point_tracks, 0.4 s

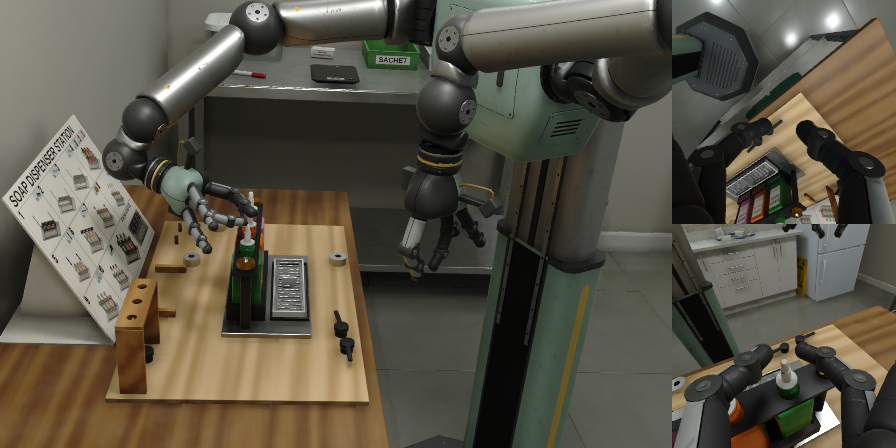R -158 -15 1304, 90 42 -14, -33 40 -86, 19, tips 0 -19 145, 23 102 129, 0 18 147, -23 101 130. L 128 57 1089, -6 90 43, -67 28 -69, 21, tips 0 20 145, 23 -102 129, 0 -19 147, -23 -103 129. Base. Camera 764, 6 -90 -43
0: (180.4, 184.7, 1.322)
1: (246.7, 209.6, 1.321)
2: (236.7, 218.6, 1.287)
3: (0.000, -0.019, 0.145)
4: (0.023, 0.102, 0.129)
5: (0.000, 0.018, 0.147)
6: (-0.023, 0.101, 0.130)
10: (435.2, 185.0, 1.038)
11: (416.7, 268.0, 1.075)
12: (433.9, 258.6, 1.104)
13: (0.000, 0.020, 0.145)
14: (0.023, -0.102, 0.129)
15: (0.000, -0.019, 0.147)
16: (-0.023, -0.103, 0.129)
base: (0.000, 0.000, 0.000)

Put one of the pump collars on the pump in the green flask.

0: (173.0, 152.8, 1.288)
1: (233.3, 195.8, 1.319)
2: (223.2, 201.3, 1.259)
3: (0.000, -0.031, 0.145)
4: (0.023, 0.102, 0.130)
5: (0.000, 0.029, 0.147)
6: (-0.023, 0.102, 0.130)
10: (435.3, 184.8, 1.038)
11: (416.8, 267.8, 1.075)
12: (434.0, 258.4, 1.104)
14: (0.023, -0.103, 0.129)
